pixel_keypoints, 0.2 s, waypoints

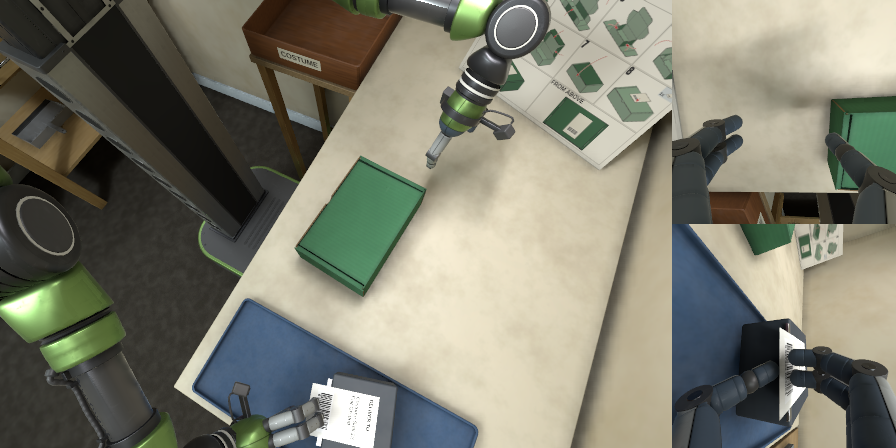R -27 306 561, 91 -23 34, 24 -37 -90, 9, tips 0 -13 130, 12 13 131, -12 12 131. L 222 -159 655, 12 23 96, -67 73 -9, 90, tips 0 54 145, 12 -53 146, -12 -53 146. Base. Camera 706, -9 -37 -93

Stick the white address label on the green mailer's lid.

R412818499481770493484772507t500505500i500495500m500495500 L627325501593409500631347501t500500500i500500500m500500500 B500500500
